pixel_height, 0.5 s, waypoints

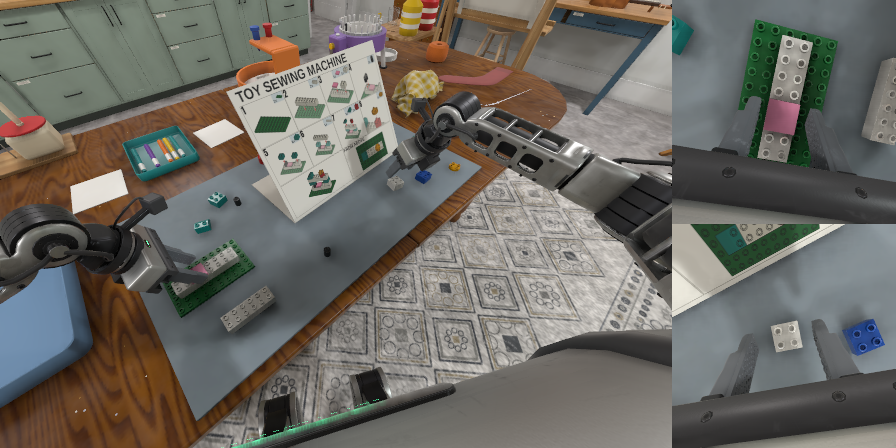R 166 412 503, -23 89 39, 86 0 51, 54. L -275 425 224, 30 91 28, 68 0 -74, 45. Base. Head -14 52. Camera 484, 0 79 62, 100 0 0

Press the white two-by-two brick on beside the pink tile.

R396179033500500500500 L155254124500476499509 B500500500
